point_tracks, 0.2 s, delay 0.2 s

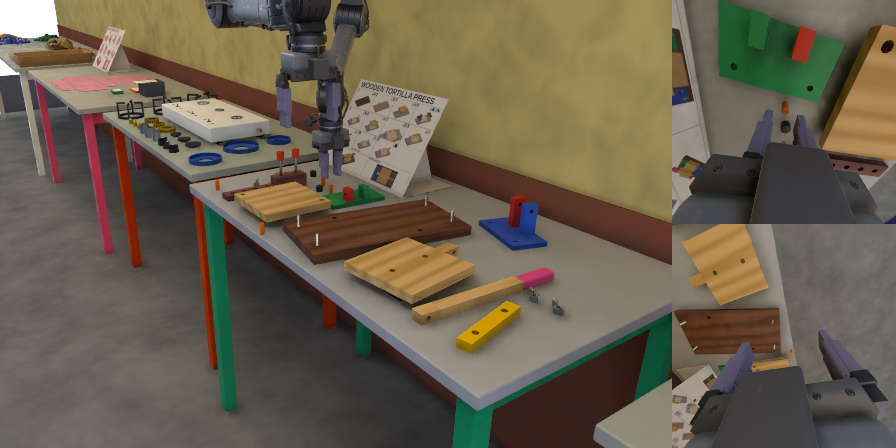R -51 -205 1165, 0 92 38, -84 21 -51, 94. L -15 -147 1724, 0 93 38, -84 21 -51, 31. Base. Camera 1407, 0 -92 -38
0: (307.4, 51.7, 1.119)
1: (333.4, 112.8, 1.194)
2: (282.4, 119.9, 1.136)
10: (329.6, 129.6, 1.678)
11: (322.2, 172.8, 1.711)
12: (337.4, 169.7, 1.737)
base: (0.000, 0.000, 0.000)

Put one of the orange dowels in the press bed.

10: (329.7, 136.8, 1.684)
11: (322.3, 179.6, 1.717)
12: (337.4, 176.4, 1.743)
